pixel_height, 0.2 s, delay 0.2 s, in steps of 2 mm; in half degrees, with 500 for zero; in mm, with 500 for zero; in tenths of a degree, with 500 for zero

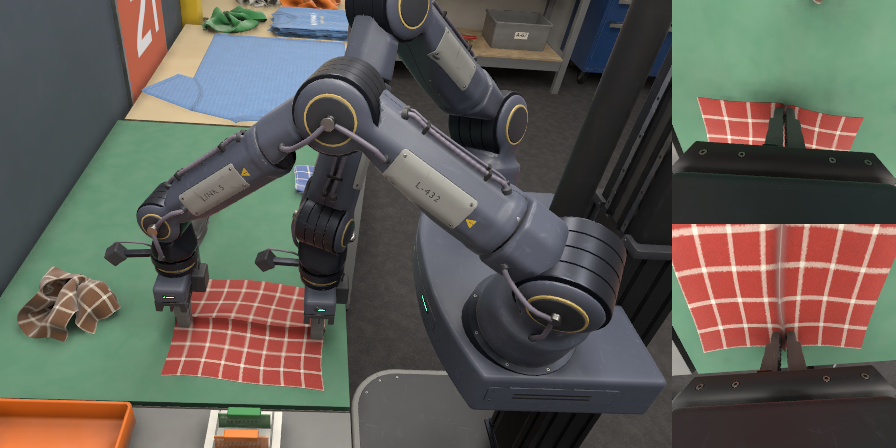R 19 689 597, 0 100 0, -2 0 100, 7. L -205 689 607, 0 100 0, -1 0 100, 2. Base. Camera 1443, 5 61 79, 100 -7 0

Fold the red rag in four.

R316329375499500500495 L184317375500500500499 B500500500
